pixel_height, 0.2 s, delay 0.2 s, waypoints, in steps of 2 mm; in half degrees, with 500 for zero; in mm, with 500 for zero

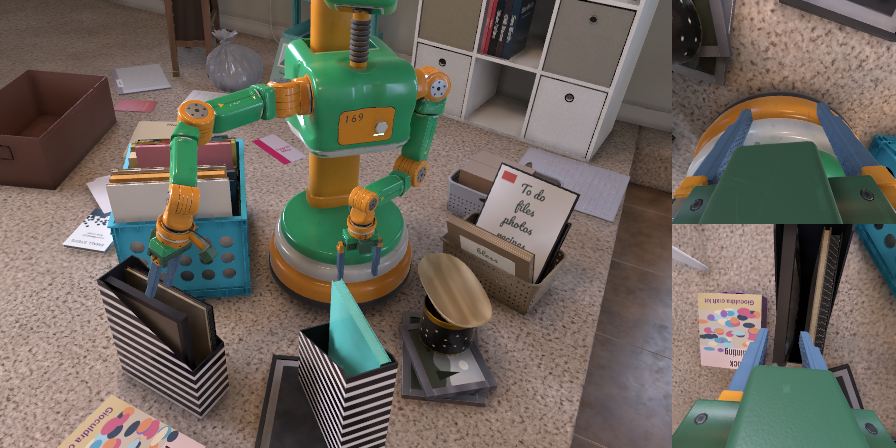R -325 813 850, -32 95 0, 49 17 85, 38. L 94 976 1086, 0 100 0, -96 0 -29, 80. Camera 1159, 2 60 80, 100 -4 0

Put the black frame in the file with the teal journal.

R155296158508502509500 L357272092500500500500
